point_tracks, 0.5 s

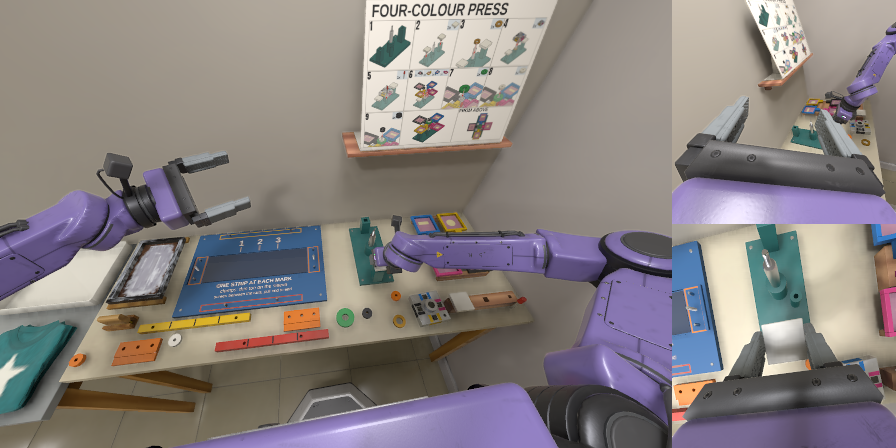R 143 107 687, -5 23 97, 99 -9 7, 55. L -196 -82 423, 82 -38 42, 49 85 -18, 94. Base. Head -8 49. Camera 1540, 0 -66 -75
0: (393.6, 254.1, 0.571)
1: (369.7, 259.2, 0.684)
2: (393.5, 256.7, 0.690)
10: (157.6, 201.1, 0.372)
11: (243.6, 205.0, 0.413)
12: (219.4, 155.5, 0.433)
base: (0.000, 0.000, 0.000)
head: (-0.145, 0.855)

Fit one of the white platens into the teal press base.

0: (391.8, 253.9, 0.572)
1: (369.8, 258.8, 0.686)
2: (390.4, 256.6, 0.691)
10: (157.6, 201.1, 0.372)
11: (243.7, 205.1, 0.412)
12: (219.5, 155.5, 0.433)
head: (-0.144, 0.856)
